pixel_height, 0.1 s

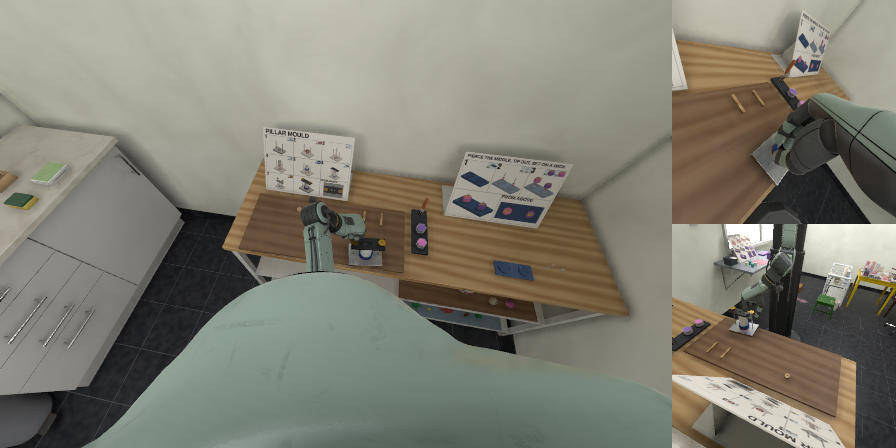R 52 829 451, 0 100 1, 96 -1 29, 10, tips 20 42 148, 30 71 150, 8 73 150, -14 48 80. Camera 979, 0 86 52, 100 0 0

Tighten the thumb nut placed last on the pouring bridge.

R348235147499520500499t500500500i500500500m499499500r500500500
